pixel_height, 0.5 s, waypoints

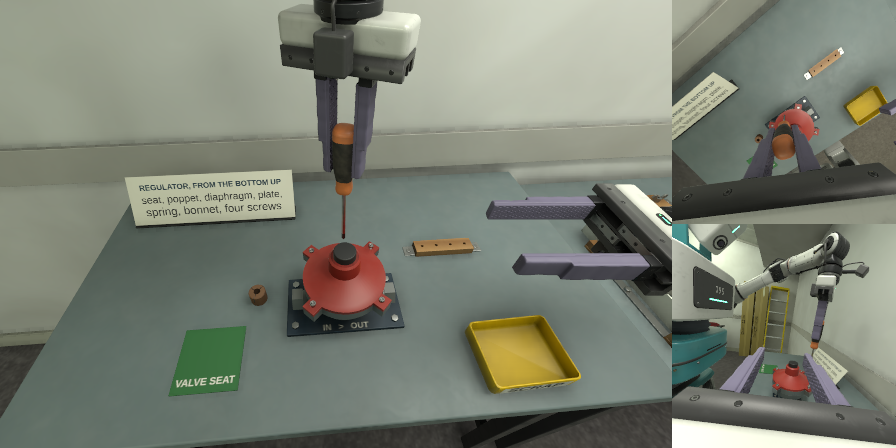R 201 249 224, -100 0 0, 0 0 100, 71. L 11 226 332, 0 100 0, 92 0 -39, 29. Base. Head 0 46. Camera 489, 0 72 70, 100 0 0

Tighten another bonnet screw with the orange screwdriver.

R512234240500500500500 L378167259501365500471 B500500500 E499500
